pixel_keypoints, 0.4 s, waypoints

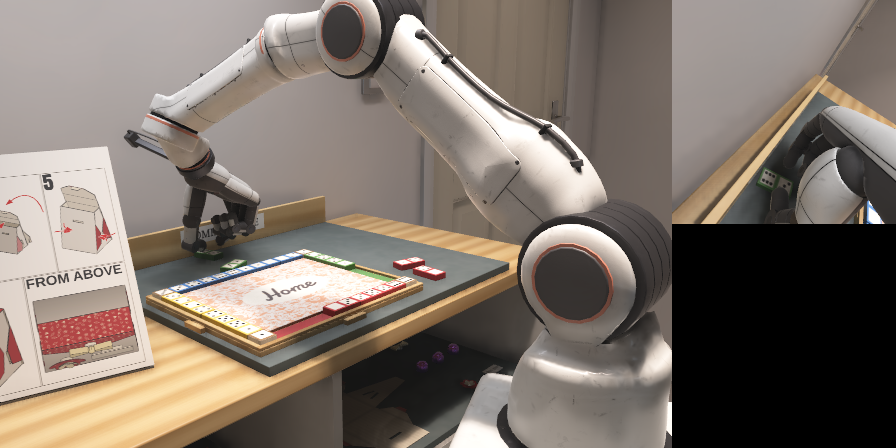R -234 47 1236, -14 93 33, 55 -20 81, 17, tips 24 39 155, 24 93 157, 9 61 105, -14 57 93, -30 56 84. Base. Camera 372, -2 -97 -24

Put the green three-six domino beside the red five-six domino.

R380449499368542500381535500t500500500i500500500m500500500r500500500l500500500 B500500500
